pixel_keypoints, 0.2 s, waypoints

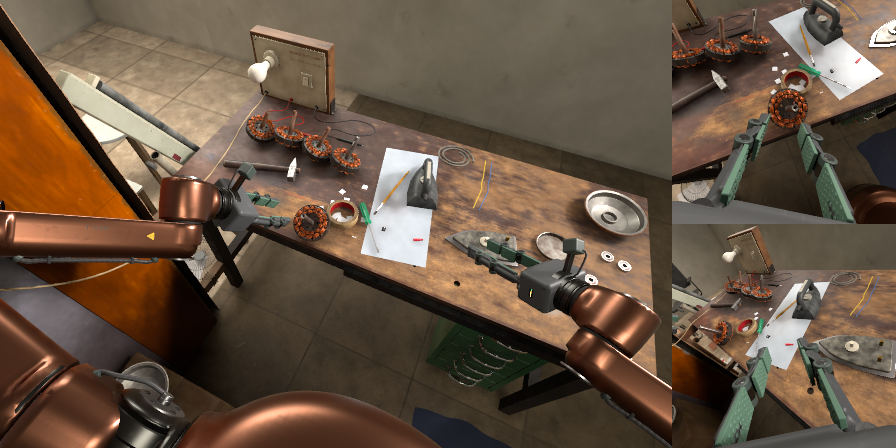R 324 58 758, -39 -34 86, 92 -24 32, 43. L -143 -29 843, 44 5 90, 53 79 -31, 46. Camera 847, 0 -58 -82

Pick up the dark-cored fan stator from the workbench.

R699594514639554497659538498 L406483508448502503437468501
